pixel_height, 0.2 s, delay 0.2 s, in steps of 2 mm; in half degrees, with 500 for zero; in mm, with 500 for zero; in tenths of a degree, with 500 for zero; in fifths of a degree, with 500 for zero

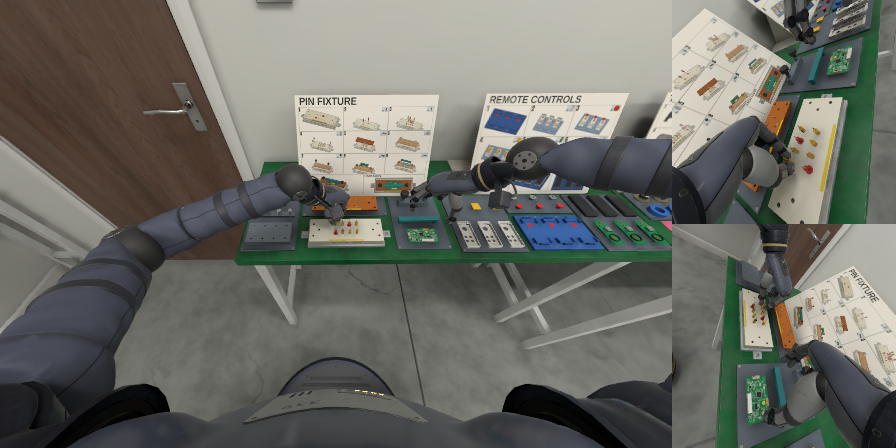R 243 431 373, 0 100 0, -83 0 56, 74, tips 15 2 125, 23 91 125, 7 91 125, -10 40 66, -22 39 59. L 0 496 404, 0 100 0, -70 0 -72, 0, tips 15 -36 124, 16 -54 126, 7 -45 62, -10 -42 56, -22 -42 51. Base. Head 0 52. Camera 1347, 0 79 62, 100 0 0

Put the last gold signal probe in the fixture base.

R430212458500500500499t500500499i499500500m500500500r500500500l500500500 L335219424500500500501t501491498i501510496m500500500r500500501l500500501 B500500500 E499500
